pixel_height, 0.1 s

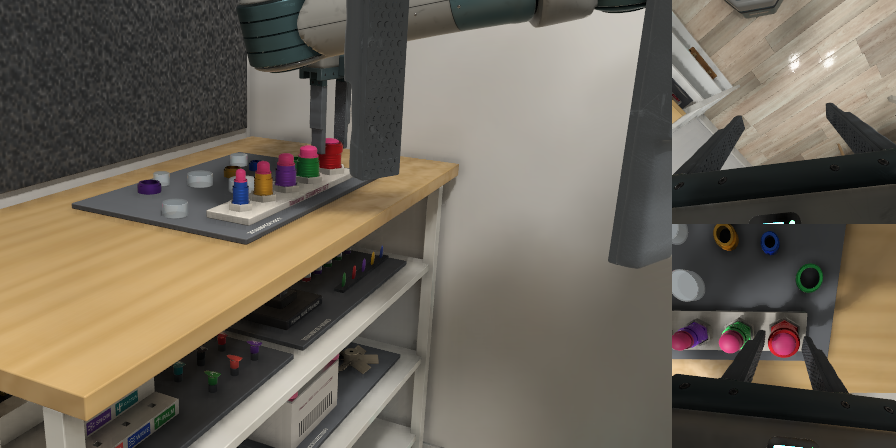R -2 269 1328, 0 100 0, 57 0 82, 58. L 64 74 298, 0 100 0, 62 0 -79, 128. Base. Camera 341, 1 30 95, 100 -3 0

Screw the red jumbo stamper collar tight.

R329143071500479500460 L487182266500500500500 B500500500
